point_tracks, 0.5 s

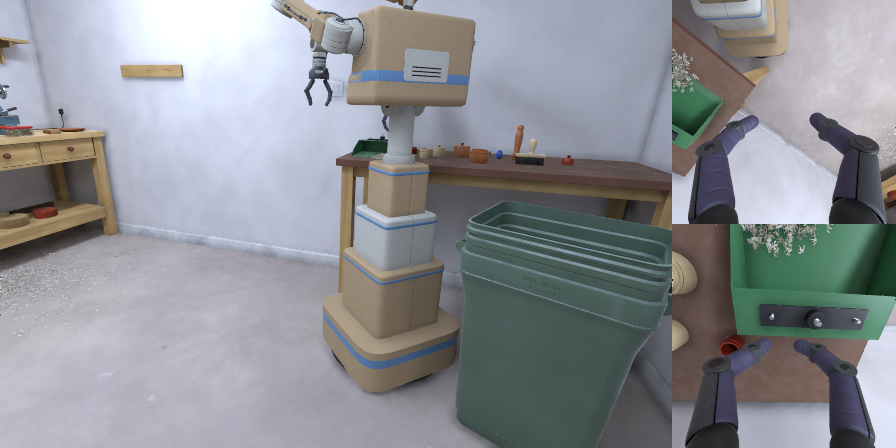R 294 -495 1913, -3 94 34, -95 -13 28, 25, tips 0 -22 145, 0 19 145. L -77 -541 1625, -3 95 31, -90 11 -42, 60, tips 0 39 146, 0 -38 147. Base. Camera 1116, 2 -95 -32
0: (393.0, 104.5, 1.873)
1: (395.3, 128.8, 1.907)
2: (386.8, 128.3, 1.920)
3: (0.000, -0.022, 0.145)
4: (0.000, 0.019, 0.145)
10: (318.1, 72.4, 1.588)
11: (309.4, 101.2, 1.608)
12: (326.0, 101.7, 1.642)
13: (0.000, 0.039, 0.146)
14: (0.000, -0.038, 0.147)
base: (0.000, 0.000, 0.000)

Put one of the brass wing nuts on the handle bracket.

0: (417.7, 107.5, 1.887)
1: (420.7, 131.3, 1.931)
2: (410.3, 130.7, 1.945)
3: (0.000, -0.026, 0.146)
4: (0.000, 0.025, 0.146)
10: (318.4, 72.3, 1.588)
11: (309.6, 101.2, 1.608)
12: (326.3, 101.6, 1.642)
